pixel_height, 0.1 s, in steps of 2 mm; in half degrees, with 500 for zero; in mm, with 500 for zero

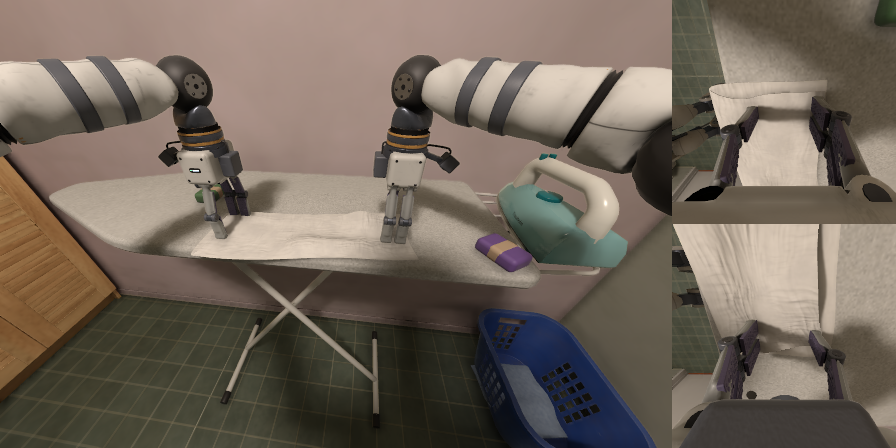R 110 252 362, -1 100 0, 12 0 99, 65. L -213 252 375, 0 100 0, 11 0 99, 65. Camera 1151, 0 57 82, 100 0 0

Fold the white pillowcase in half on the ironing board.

R394223448500500499499 L228219448500500501499
